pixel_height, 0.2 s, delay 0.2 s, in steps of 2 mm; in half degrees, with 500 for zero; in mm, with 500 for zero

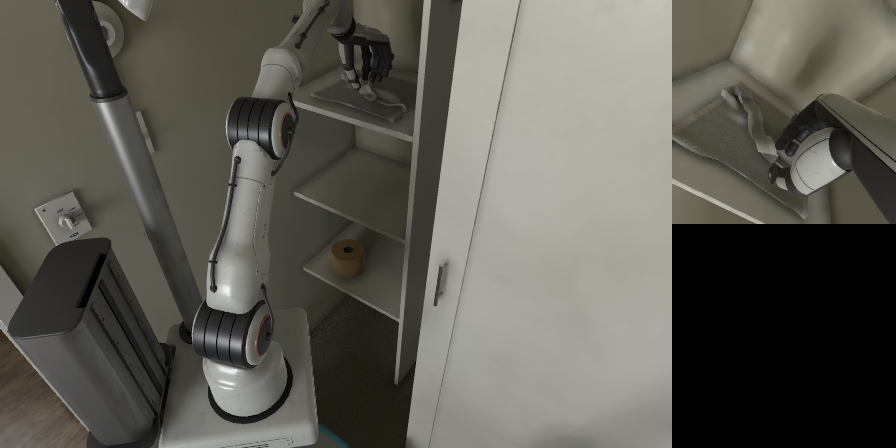R 55 483 1232, 10 99 13, 60 -17 78, 29, tips 22 41 176, 30 91 178, 6 91 178, -18 92 172, -39 95 155. Camera 1798, -3 64 77, 100 4 0

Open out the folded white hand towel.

R364078654493487487514t499493500i500508500m500508500r500508500l500508500
